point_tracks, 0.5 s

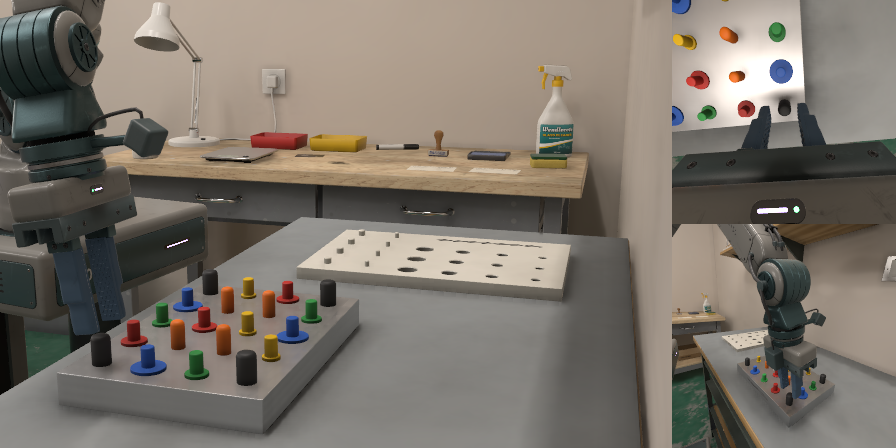R -206 77 753, 16 97 15, -31 20 -93, 31. Camera 315, 0 -98 -22
0: (68.5, 176.1, 0.735)
1: (113.6, 303.5, 0.777)
2: (80.5, 320.7, 0.730)

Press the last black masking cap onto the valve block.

0: (101.0, 60.1, 0.749)
1: (143.5, 191.2, 0.792)
2: (113.0, 201.1, 0.744)
